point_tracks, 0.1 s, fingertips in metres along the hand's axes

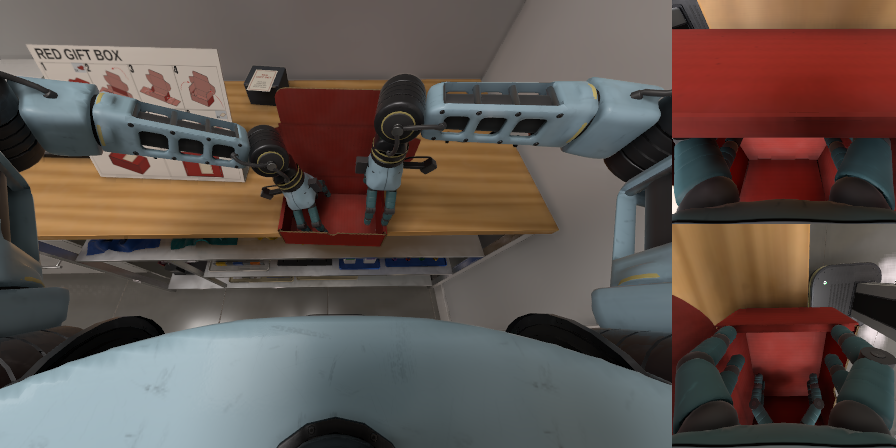R 90 -58 510, 0 46 89, -4 89 -46, 98, tips 18 -58 131, 19 57 130, -19 56 131, -19 -55 132. L -43 -29 573, 35 44 83, 4 -89 46, 97, tips 19 57 131, 19 -56 131, -19 -56 131, -19 56 131. Base. Head 0 63. Camera 1358, 0 -46 -89
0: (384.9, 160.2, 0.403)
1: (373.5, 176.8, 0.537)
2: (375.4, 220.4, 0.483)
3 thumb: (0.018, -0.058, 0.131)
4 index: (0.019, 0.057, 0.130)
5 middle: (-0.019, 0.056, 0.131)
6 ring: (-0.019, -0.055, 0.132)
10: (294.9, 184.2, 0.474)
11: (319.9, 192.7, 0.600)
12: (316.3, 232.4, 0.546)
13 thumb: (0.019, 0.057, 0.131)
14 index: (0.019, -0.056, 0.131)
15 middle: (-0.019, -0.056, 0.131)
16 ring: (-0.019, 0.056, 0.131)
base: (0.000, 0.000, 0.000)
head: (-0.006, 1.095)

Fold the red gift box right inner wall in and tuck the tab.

0: (385.1, 163.3, 0.409)
1: (373.1, 181.9, 0.539)
2: (374.7, 219.6, 0.491)
3 thumb: (0.018, -0.051, 0.132)
4 index: (0.019, 0.055, 0.132)
5 middle: (-0.019, 0.055, 0.131)
10: (295.3, 186.6, 0.482)
11: (320.2, 197.1, 0.604)
12: (316.9, 231.2, 0.557)
13 thumb: (0.019, 0.050, 0.132)
14 index: (0.019, -0.049, 0.133)
16 ring: (-0.019, 0.055, 0.131)
head: (-0.005, 1.093)
